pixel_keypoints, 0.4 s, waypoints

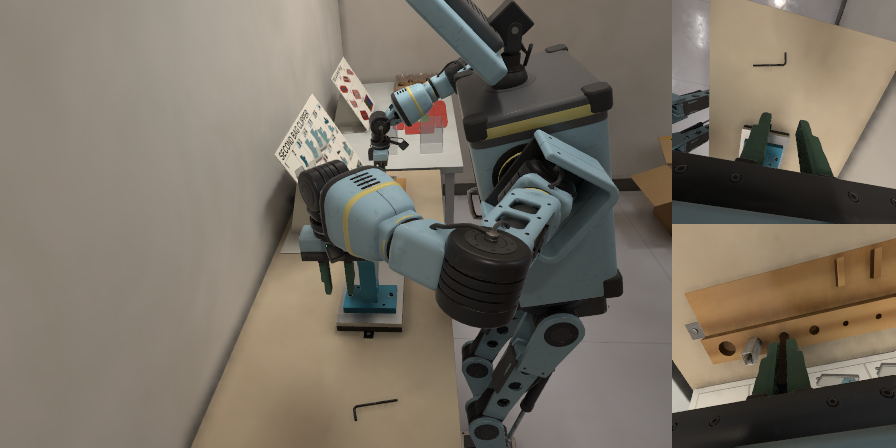R 169 -166 1772, 10 85 52, -15 53 -84, 8. L 7 114 898, 11 85 52, -98 2 18, 30. Base. Camera 851, -11 -85 -52

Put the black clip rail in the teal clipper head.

R543376490545422488544425493 B500500500
